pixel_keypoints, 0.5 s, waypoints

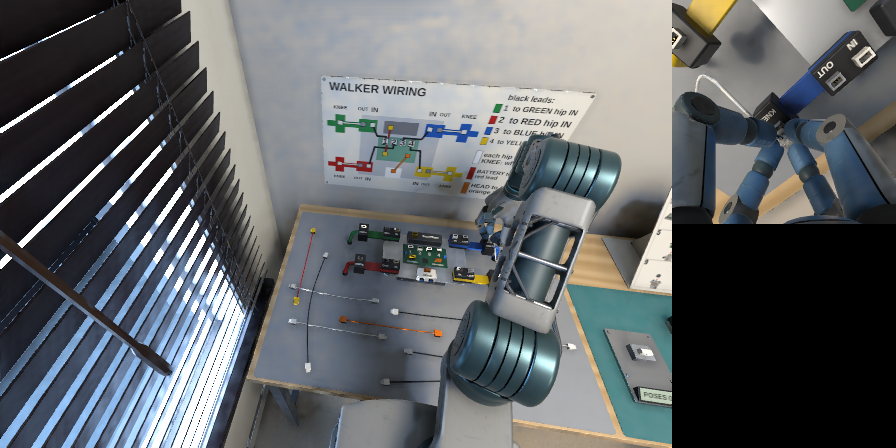R 445 30 899, 0 67 74, 14 -74 66, 21, tips 0 -22 143, 14 0 159, 0 19 158, -14 0 159. Base. Camera 805, 0 -66 -75

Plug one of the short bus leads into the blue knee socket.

R674470472658523478655510472t500500500i486500493m500496499r513500493 B500500500
